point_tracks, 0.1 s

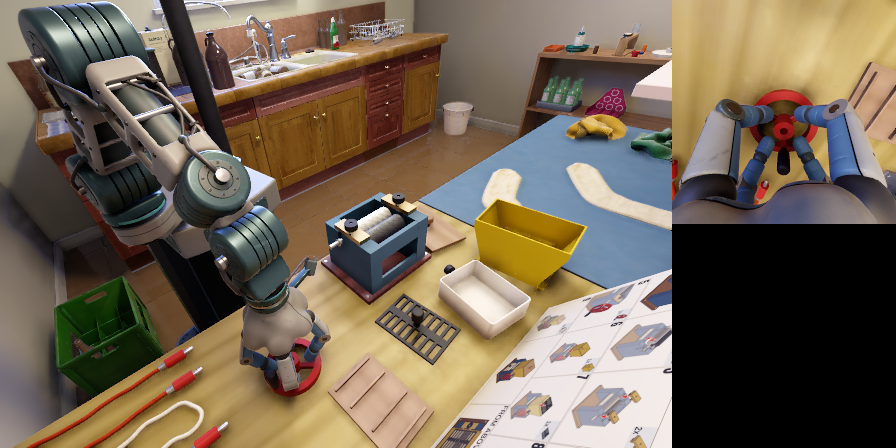R -78 230 536, 10 80 60, 25 56 -79, 44, tips 0 -32 157, 32 0 157, 0 32 158, -32 0 158. Base. Camera 524, -10 -80 -60
0: (274.2, 314.1, 0.464)
1: (287.1, 341.7, 0.561)
2: (292.1, 375.9, 0.510)
3: (0.000, -0.032, 0.157)
4: (0.032, 0.000, 0.157)
5: (0.000, 0.032, 0.158)
6: (-0.032, 0.000, 0.158)
base: (0.000, 0.000, 0.000)

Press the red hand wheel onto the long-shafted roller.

0: (274.2, 314.1, 0.464)
1: (287.5, 344.0, 0.557)
2: (291.7, 373.1, 0.514)
3: (0.000, -0.028, 0.157)
4: (0.027, 0.000, 0.157)
5: (0.000, 0.027, 0.158)
6: (-0.027, 0.000, 0.158)
